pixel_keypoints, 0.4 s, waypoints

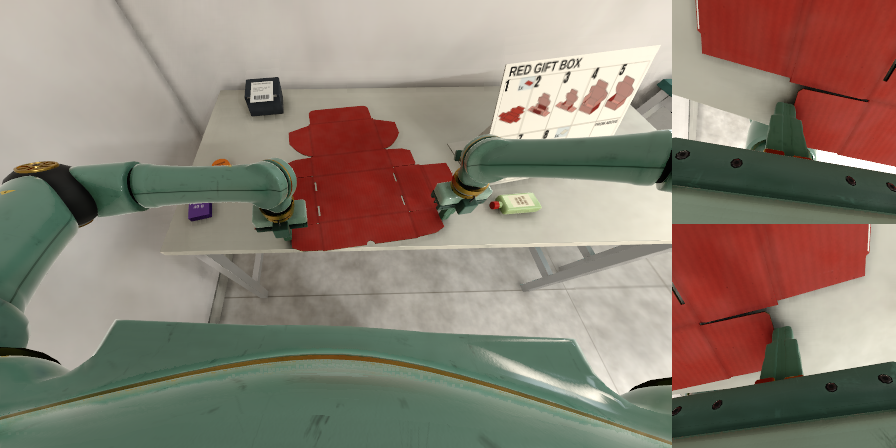R 292 -25 602, 5 46 88, 99 -15 3, 0. L -124 29 574, -4 48 87, 99 -11 11, 0. Base. Camera 537, 0 -48 -88

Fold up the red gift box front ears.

R612466462588504469598504467 L423474505440512504432512506 B500500499
